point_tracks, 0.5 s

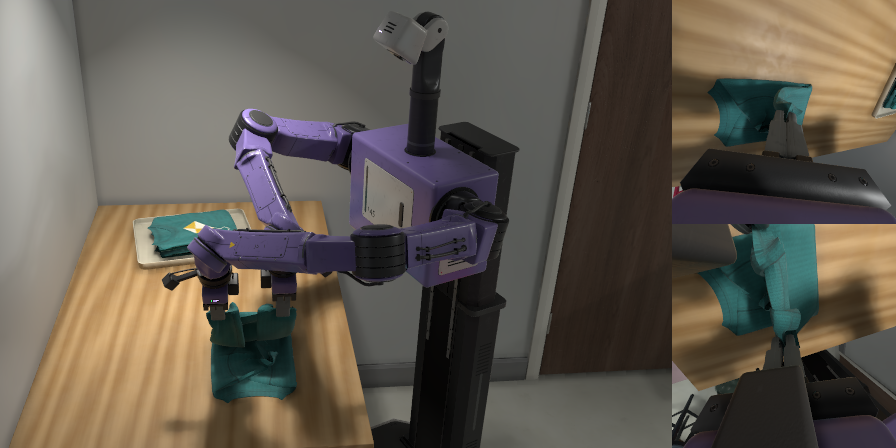R -113 179 1643, -6 75 66, -10 -67 74, 7. L -248 186 1626, -6 66 74, -9 -75 66, 4. Base. Camera 1069, 3 -89 -46
0: (282.3, 267.2, 1.564)
1: (282.1, 311.9, 1.633)
2: (281.4, 302.4, 1.653)
10: (214.0, 276.3, 1.536)
11: (217.2, 306.6, 1.634)
12: (217.0, 316.0, 1.618)
base: (0.000, 0.000, 0.000)

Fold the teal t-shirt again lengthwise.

0: (284.8, 316.2, 1.559)
1: (284.2, 355.5, 1.636)
2: (283.6, 346.1, 1.653)
10: (217.3, 327.5, 1.531)
11: (219.9, 350.6, 1.634)
12: (219.8, 359.9, 1.621)
